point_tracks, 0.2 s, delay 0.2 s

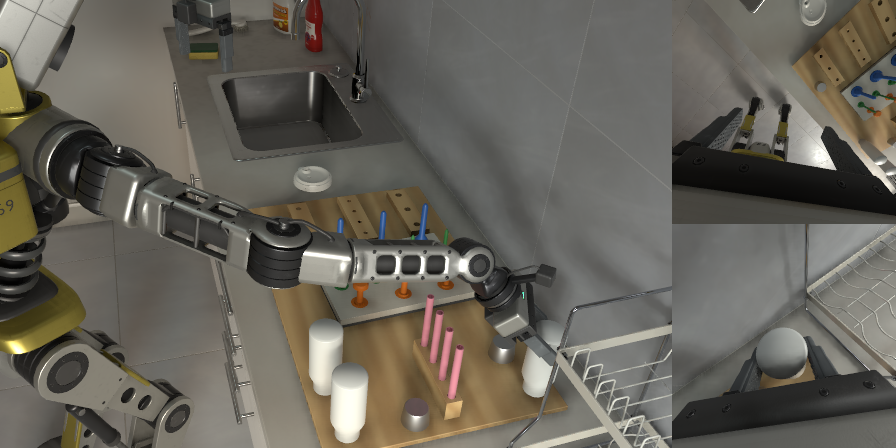R 342 191 1150, 68 65 33, -16 57 -80, 54. L -252 -323 1383, -3 81 58, 77 39 -51, 110. Base. Camera 949, 2 -81 -58
0: (503.6, 295.7, 1.110)
1: (547.0, 326.2, 1.180)
2: (550.6, 358.9, 1.120)
10: (199.0, -6.9, 1.313)
11: (227.7, 64.6, 1.350)
12: (182.1, 46.3, 1.416)
base: (0.000, 0.000, 0.000)

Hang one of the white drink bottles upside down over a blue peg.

0: (503.4, 253.1, 1.083)
1: (547.5, 286.4, 1.153)
2: (552.0, 317.4, 1.094)
10: (198.9, -6.9, 1.313)
11: (227.6, 64.6, 1.350)
12: (182.0, 46.3, 1.416)
